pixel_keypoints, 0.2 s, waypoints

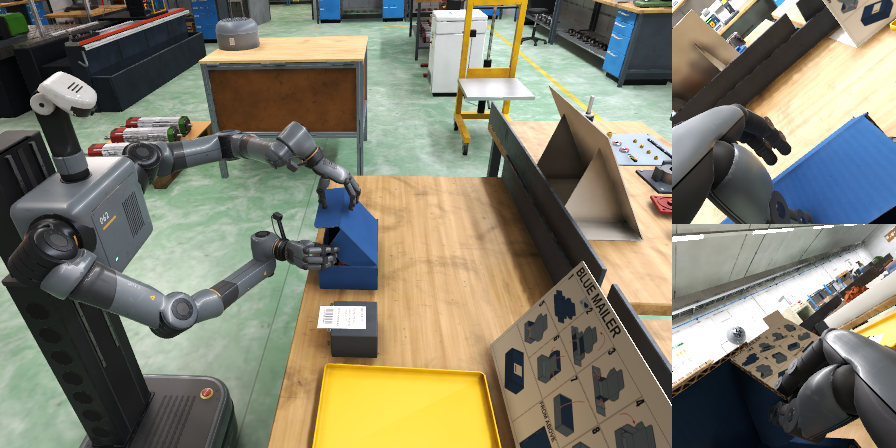R -7 74 1222, 99 -1 11, 11 29 -95, 0, tips 16 38 123, 24 54 126, 6 53 121, -13 47 119. L 6 -57 1270, 7 84 53, -99 0 13, 60, tips 17 -9 123, 27 -85 125, 6 -85 125, -16 -85 121. Base. Camera 843, -4 -85 -53

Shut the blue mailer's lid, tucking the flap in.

R453540499496537500497541500t503528487i498473485m500500500r500500500 L506422507489477507520481509t499504501i500500500m500500500r500500500 B500500500
